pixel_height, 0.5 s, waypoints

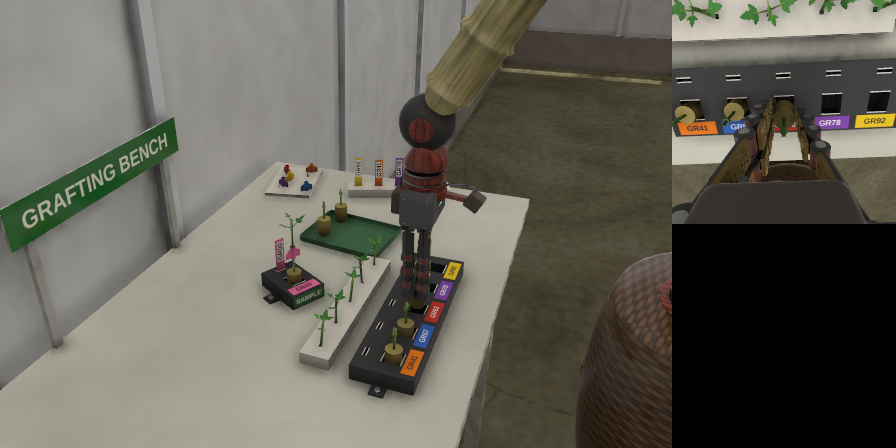R 128 588 878, 0 100 0, 37 0 93, 25. Base. Camera 669, -1 48 88, 100 1 0

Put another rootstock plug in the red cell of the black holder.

R417287070500500500498
